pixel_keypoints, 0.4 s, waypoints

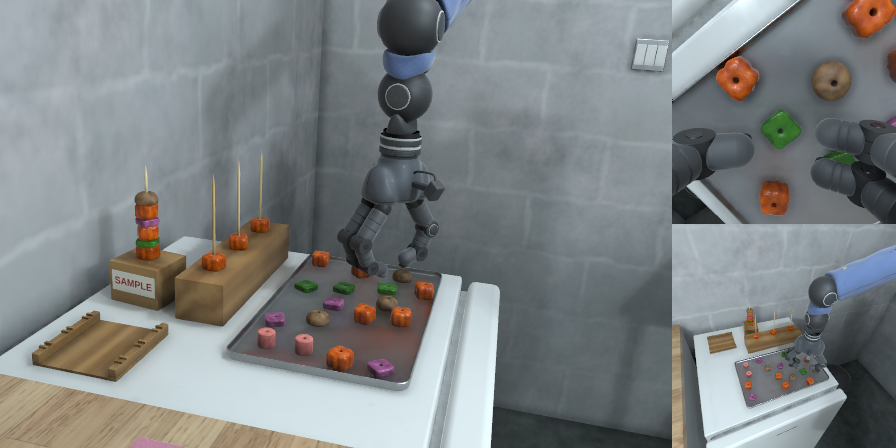R 82 67 1024, -6 95 31, -81 14 -57, 39, tips 0 -32 159, 15 30 160, -15 30 160. Base. Camera 419, 6 -95 -31

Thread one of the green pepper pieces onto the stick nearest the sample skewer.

R557488515565594511536603518t500500500i500500499m500499500 B500500500
